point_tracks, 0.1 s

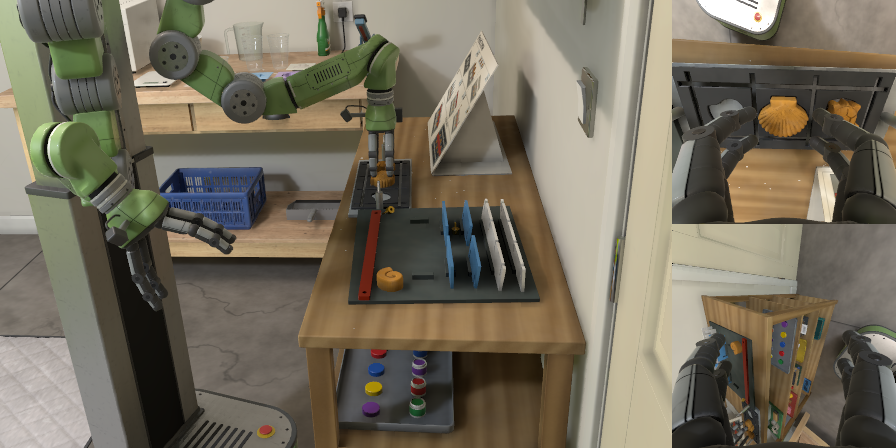R -222 70 1097, 65 70 30, -76 59 26, 126, tips 18 -74 147, 18 74 147, -18 74 147, -18 -74 147. L 108 -137 1663, 6 90 42, 9 -43 90, 62, tips 19 39 146, 18 -39 146, -18 -40 146, -18 40 146. Base. Camera 640, -6 -90 -42
0: (132.8, 213.7, 1.061)
1: (224.5, 240.7, 1.077)
2: (157.1, 295.6, 1.116)
3: (0.018, -0.074, 0.147)
4: (0.018, 0.074, 0.147)
5: (-0.018, 0.074, 0.147)
6: (-0.018, -0.074, 0.147)
10: (379.7, 114.0, 1.612)
11: (382.1, 157.9, 1.700)
12: (380.8, 170.3, 1.626)
13: (0.019, 0.039, 0.146)
14: (0.018, -0.039, 0.146)
15: (-0.018, -0.040, 0.146)
16: (-0.018, 0.040, 0.146)
base: (0.000, 0.000, 0.000)

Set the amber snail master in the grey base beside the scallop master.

0: (132.6, 213.8, 1.060)
1: (224.3, 240.8, 1.077)
2: (157.0, 295.6, 1.116)
10: (385.3, 104.6, 1.586)
11: (390.0, 149.6, 1.673)
12: (384.9, 162.0, 1.600)
15: (-0.018, -0.038, 0.146)
16: (-0.018, 0.039, 0.146)
